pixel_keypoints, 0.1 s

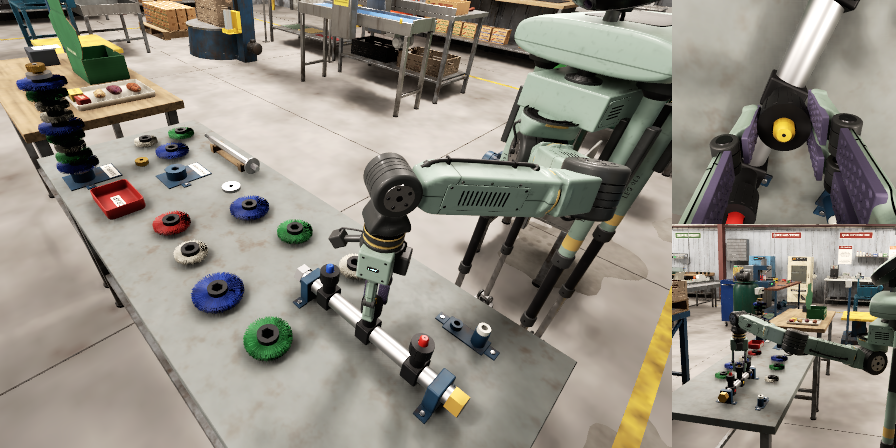R 65 140 644, -5 79 61, 36 -56 75, 36. Base. Camera 617, 5 -79 -61

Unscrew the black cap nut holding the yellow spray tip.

R543540498535636489535593507 B500500500
